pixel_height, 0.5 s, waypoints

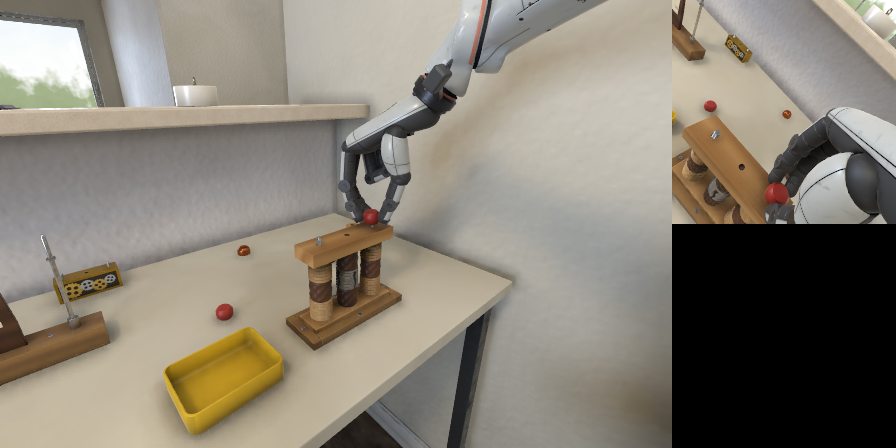R 62 177 525, 0 100 1, -83 -1 56, 18, tips 20 46 177, 34 87 178, 8 84 177, -14 61 79, -31 59 72. Base. Camera 360, 0 36 93, 100 1 0

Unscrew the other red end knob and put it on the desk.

R371211181499415500485t502517495i498490497m500493497r500500500l501500500 B500500500
